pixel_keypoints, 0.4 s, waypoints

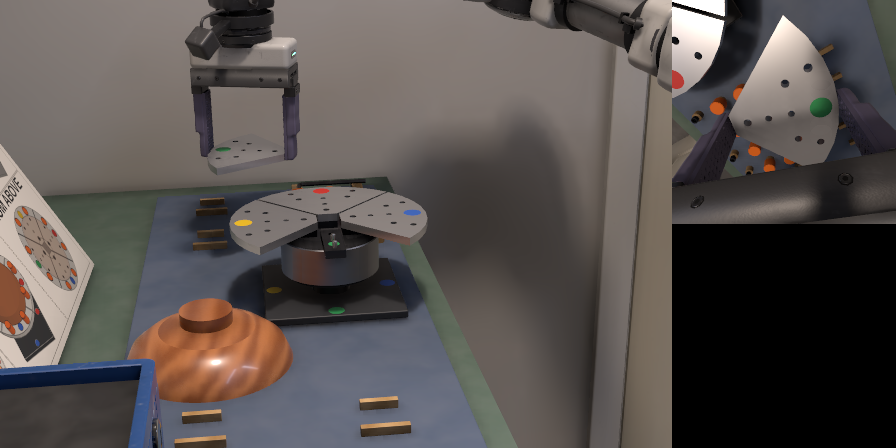R -99 -88 1153, 2 94 35, -98 -5 19, 87. Camera 446, -3 -94 -35

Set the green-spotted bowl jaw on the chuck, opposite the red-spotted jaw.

R436245434481402465398423406
